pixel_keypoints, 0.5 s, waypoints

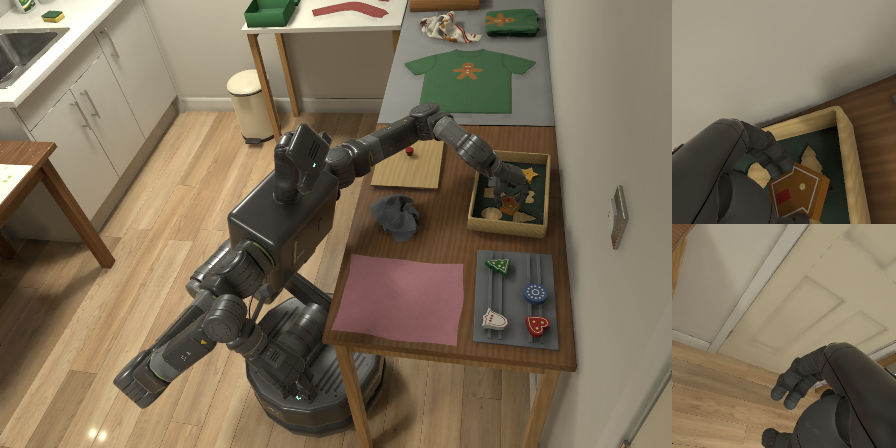R -86 332 1155, 13 69 72, 86 27 -42, 25, tips 15 26 125, 24 67 126, 6 67 125, -10 40 66, -21 39 59. L 493 -65 1571, 14 69 71, -98 19 1, 39, tips 15 -18 125, 23 -72 126, 6 -73 125, -11 -43 56, -22 -42 51. Base. Camera 1232, -14 -68 -72

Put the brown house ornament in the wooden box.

R447691500448728501468742499t500501499i500500500m500500501r500500500l500500500 L667399525659452519669440529t501486498i499507499m499507498r500500500l500500500 B500500500
